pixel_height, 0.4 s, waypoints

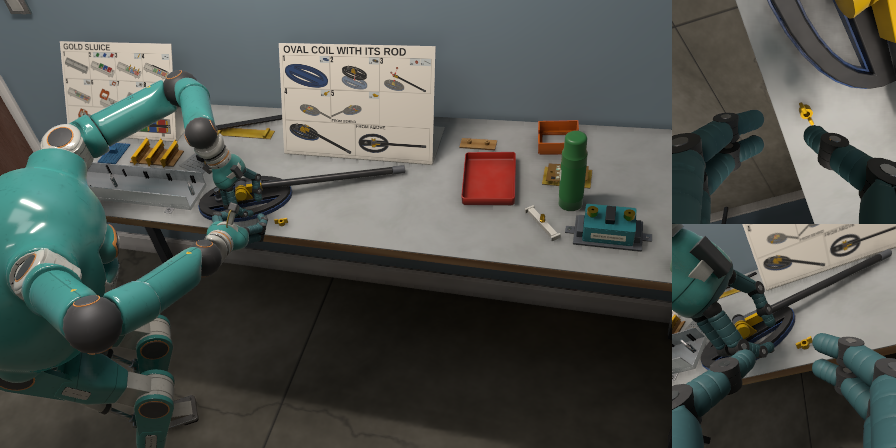R -388 1082 1177, 19 41 89, 91 27 -32, 45, tips 0 -32 145, 12 31 147, -12 31 146. L -401 1139 1291, 26 97 -2, 57 -14 81, 31, tips 0 25 145, 12 -24 146, -12 -24 146. Base. Camera 1234, -11 69 72, 99 16 0

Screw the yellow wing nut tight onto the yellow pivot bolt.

R231223131502457469499t500500500i500501499m500500500 L267202076487445505501t500501500i500500500m500499500 B500500500
